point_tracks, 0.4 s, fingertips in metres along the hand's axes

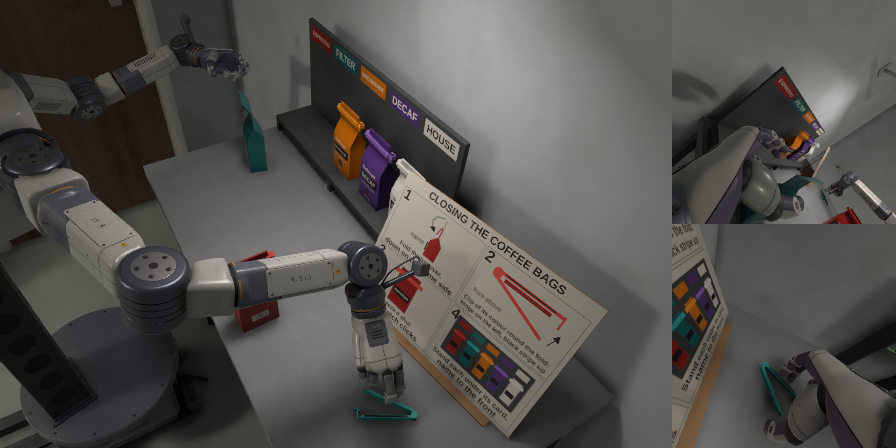R 89 268 899, 5 69 72, 24 70 -68, 62, tips 15 8 124, 24 85 126, 6 85 125, -10 40 66, -21 39 60. L -295 -420 1371, 29 67 -68, -96 20 -21, 63, tips 15 -8 124, 23 -86 126, 6 -86 125, -10 -40 66, -22 -39 59. Base. Camera 891, 1 -71 -71
0: (386.1, 337.3, 0.812)
1: (377.5, 352.3, 0.927)
2: (391.3, 393.4, 0.871)
3 thumb: (0.015, 0.008, 0.124)
4 index: (0.024, 0.085, 0.126)
5 middle: (0.006, 0.085, 0.125)
6 ring: (-0.010, 0.040, 0.066)
7 little: (-0.021, 0.039, 0.060)
10: (221.6, 51.0, 1.453)
11: (212.2, 72.0, 1.362)
12: (242.5, 68.0, 1.379)
13 thumb: (0.015, -0.008, 0.124)
14 index: (0.023, -0.086, 0.126)
15 middle: (0.006, -0.086, 0.125)
16 ring: (-0.010, -0.040, 0.066)
17 little: (-0.022, -0.039, 0.059)
base: (0.000, 0.000, 0.000)

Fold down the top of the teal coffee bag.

0: (405.5, 361.8, 0.791)
1: (395.5, 375.2, 0.905)
2: (399.7, 419.9, 0.847)
6 ring: (-0.010, 0.041, 0.065)
10: (222.5, 53.4, 1.463)
11: (211.9, 71.6, 1.367)
12: (242.1, 67.9, 1.384)
15 middle: (0.006, -0.085, 0.125)
17 little: (-0.021, -0.039, 0.059)
